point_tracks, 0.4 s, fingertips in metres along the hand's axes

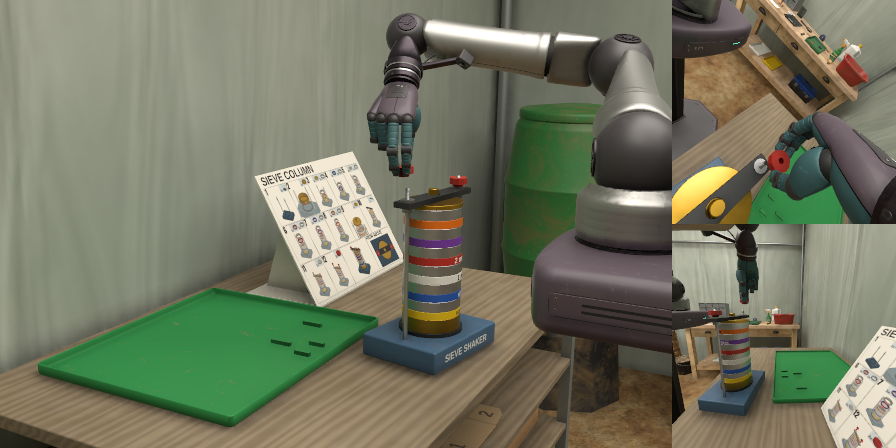R 110 -94 1329, 1 98 21, -27 20 -94, 23, tips 15 26 124, 23 65 125, 6 63 125, -10 43 56, -22 42 51. Base. Camera 551, 0 -97 -23
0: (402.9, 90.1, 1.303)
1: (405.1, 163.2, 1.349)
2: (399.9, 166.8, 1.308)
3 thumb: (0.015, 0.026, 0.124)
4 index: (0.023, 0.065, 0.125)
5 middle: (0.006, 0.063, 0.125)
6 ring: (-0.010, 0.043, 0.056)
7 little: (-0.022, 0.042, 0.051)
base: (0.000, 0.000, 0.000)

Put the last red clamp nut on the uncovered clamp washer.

0: (408.6, 101.6, 1.302)
1: (407.9, 174.7, 1.342)
2: (404.6, 177.5, 1.316)
3 thumb: (0.015, 0.042, 0.120)
4 index: (0.022, 0.057, 0.123)
5 middle: (0.006, 0.056, 0.122)
6 ring: (-0.010, 0.044, 0.055)
7 little: (-0.021, 0.042, 0.051)
